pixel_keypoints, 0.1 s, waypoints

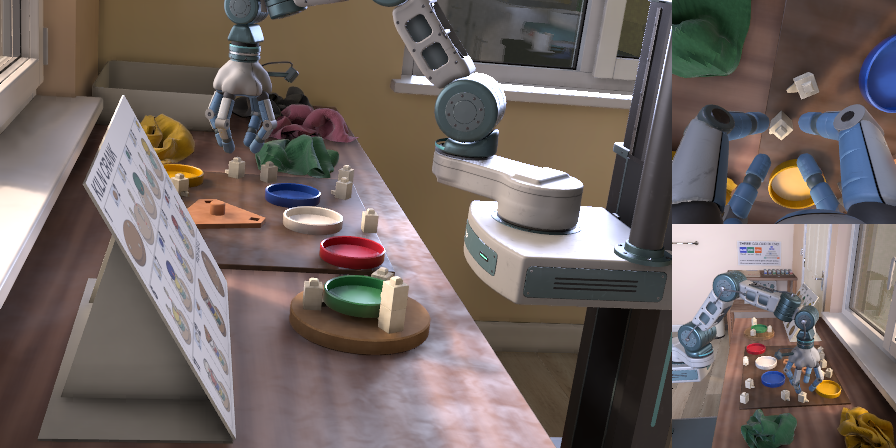R -189 -162 1832, -9 95 30, -44 23 -87, 51, tips 0 -35 158, 35 0 157, 0 35 158, -35 0 158. Camera 509, 9 -95 -31

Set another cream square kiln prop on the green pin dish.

R407288502412374501393383504t500500500i500500500m500500500r500500500
